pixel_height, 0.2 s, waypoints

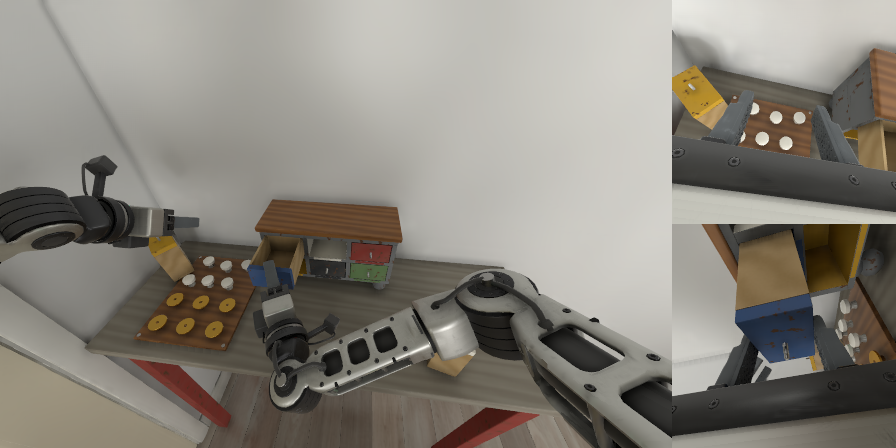R -133 383 308, -37 0 93, 0 100 0, 55. L -334 292 382, 9 62 78, 99 0 -12, 62. Base. Camera 532, 0 62 79, 100 0 0

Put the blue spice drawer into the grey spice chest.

R273273148500500500490 L176220239 B500500500
